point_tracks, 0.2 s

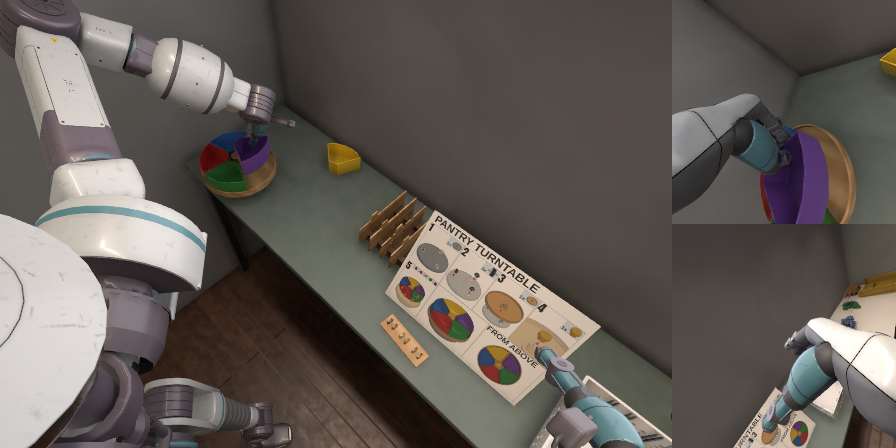R 305 175 408, 34 -32 88, 92 31 -24, 119, tips 21 -14 152, 30 130 154, 6 130 154. L -266 -272 1212, -34 56 76, 8 82 -57, 0, tips 21 -48 152, 33 -65 154, 7 -65 154. Base. Camera 1024, -1 -57 -82
0: (664.8, 491.1, 0.303)
1: (549.5, 359.8, 0.425)
2: (691.6, 413.6, 0.392)
3: (0.021, -0.014, 0.152)
4: (0.030, 0.130, 0.154)
5: (0.006, 0.130, 0.154)
10: (258.9, 108.2, 1.122)
11: (251.8, 140.1, 1.207)
12: (252.1, 135.8, 1.218)
13: (0.021, -0.048, 0.152)
14: (0.033, -0.065, 0.154)
15: (0.007, -0.065, 0.154)
base: (0.000, 0.000, 0.000)

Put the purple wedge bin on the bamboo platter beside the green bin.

0: (664.8, 491.6, 0.303)
1: (549.5, 360.1, 0.425)
2: (691.6, 413.9, 0.392)
5: (0.006, 0.130, 0.155)
10: (259.4, 111.5, 1.128)
11: (252.8, 142.1, 1.216)
12: (253.1, 137.7, 1.227)
13: (0.024, -0.073, 0.141)
14: (0.030, -0.051, 0.149)
15: (0.007, -0.053, 0.147)
